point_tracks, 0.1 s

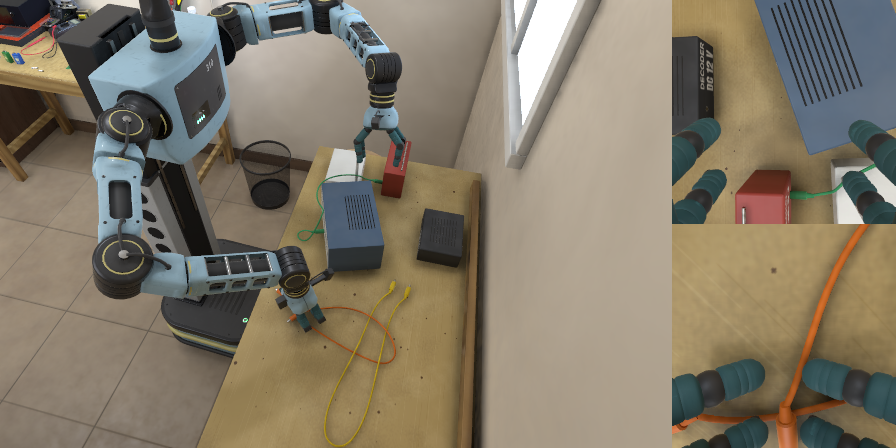R -78 216 1050, 6 58 81, 53 67 -52, 18, tips 19 -17 109, 19 17 109, -19 17 109, -19 -17 109. L 112 -172 1109, 1 87 50, -96 -13 23, 77, tips 18 47 131, 19 -46 132, -19 -46 132, -19 47 131. Base. Camera 946, 2 -64 -77
0: (296.6, 288.9, 0.953)
1: (299.5, 305.3, 1.060)
2: (307.1, 317.3, 1.040)
3: (0.019, -0.017, 0.109)
4: (0.019, 0.017, 0.109)
5: (-0.019, 0.017, 0.109)
6: (-0.019, -0.017, 0.109)
10: (380.4, 110.0, 1.049)
11: (359.9, 154.7, 1.120)
12: (397.0, 158.1, 1.098)
13: (0.018, 0.047, 0.131)
14: (0.019, -0.046, 0.132)
15: (-0.019, -0.046, 0.132)
16: (-0.019, 0.047, 0.131)
base: (0.000, 0.000, 0.000)

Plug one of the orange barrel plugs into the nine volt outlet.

0: (304.9, 284.8, 0.960)
1: (304.0, 304.4, 1.063)
2: (310.3, 316.9, 1.042)
5: (-0.019, 0.017, 0.108)
10: (380.5, 110.0, 1.049)
11: (360.0, 154.7, 1.120)
12: (397.0, 158.1, 1.098)
14: (0.019, -0.047, 0.132)
15: (-0.019, -0.047, 0.132)
16: (-0.019, 0.046, 0.131)
